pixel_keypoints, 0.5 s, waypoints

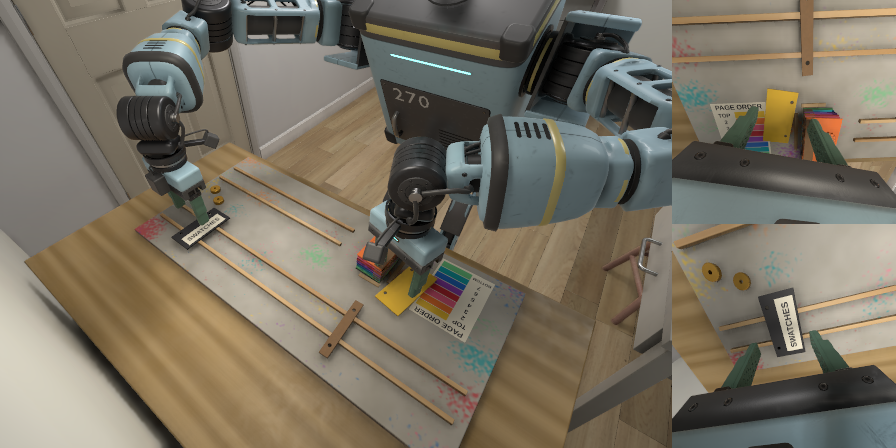R -299 -29 707, 0 68 74, 79 45 -42, 69. L 103 83 575, 0 69 72, -61 -57 55, 70. Base. Camera 561, -2 -70 -72

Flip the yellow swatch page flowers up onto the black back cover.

R334407500 L569511511541560505582608511 B500500500
